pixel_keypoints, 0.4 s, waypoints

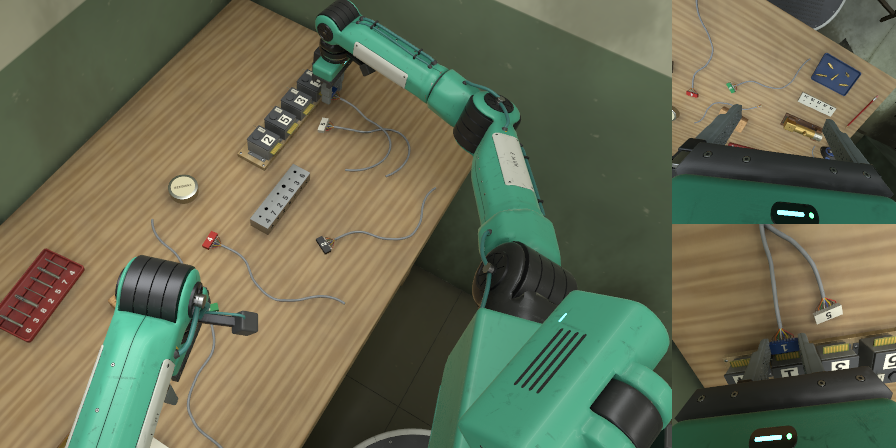R -9 -303 1492, -6 50 86, -52 73 -46, 37. L -204 178 888, -6 50 86, -26 83 -50, 110. Base. Camera 1184, 6 -50 -86

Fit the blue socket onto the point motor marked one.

R497244501499292499489312502 L337645500332762500368630500 B500500500
